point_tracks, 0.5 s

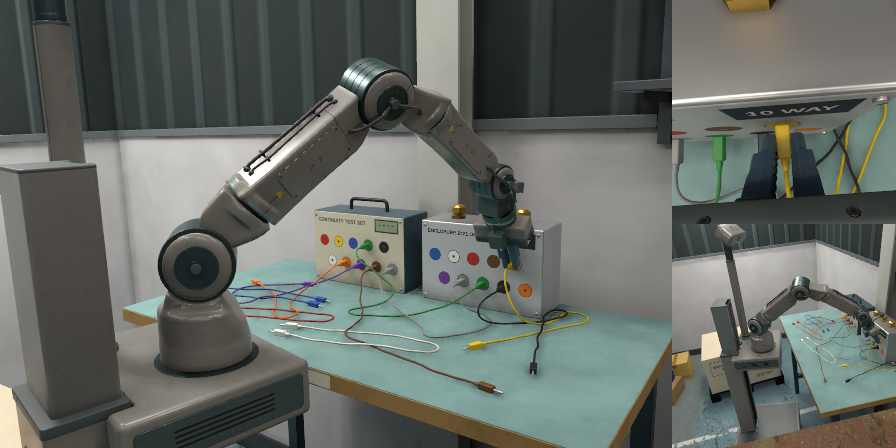R 384 84 1266, 34 77 54, 78 9 -61, 11. Base. Camera 450, -4 -98 -18
0: (500.0, 219.3, 1.201)
1: (503.4, 260.7, 1.275)
2: (517.0, 262.5, 1.257)
base: (0.000, 0.000, 0.000)

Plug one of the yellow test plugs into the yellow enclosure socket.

0: (500.2, 218.9, 1.200)
1: (500.1, 259.9, 1.279)
2: (520.4, 262.5, 1.251)
